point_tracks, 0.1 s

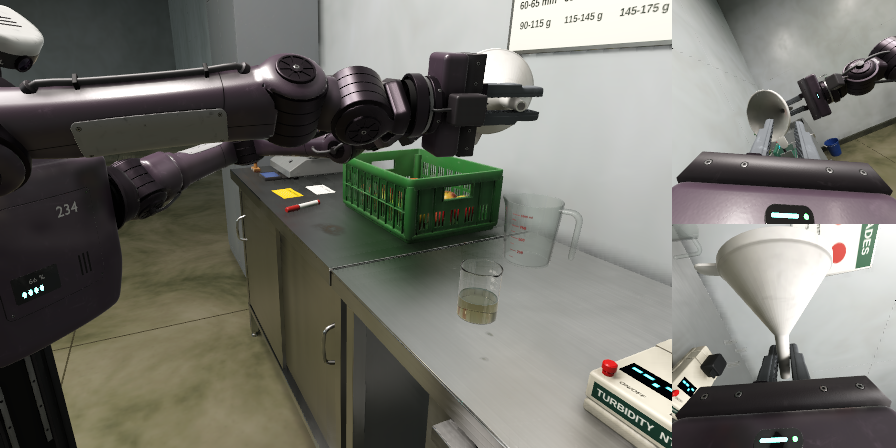R 228 -144 508, 98 -7 18, 1 -91 -41, 16. L 146 -182 669, 34 4 -94, -75 61 -25, 30. Camera 1307, -1 -94 -33
0: (431.3, 104.4, 0.486)
1: (523.2, 117.8, 0.515)
2: (529.0, 86.6, 0.500)
10: (392.3, 121.3, 0.782)
11: (416.6, 115.6, 0.663)
12: (438.8, 98.3, 0.675)

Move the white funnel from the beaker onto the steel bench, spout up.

0: (435.7, 103.1, 0.479)
1: (528.2, 116.3, 0.508)
2: (531.3, 88.8, 0.500)
10: (390.4, 122.6, 0.788)
11: (413.9, 117.5, 0.669)
12: (436.0, 100.2, 0.681)
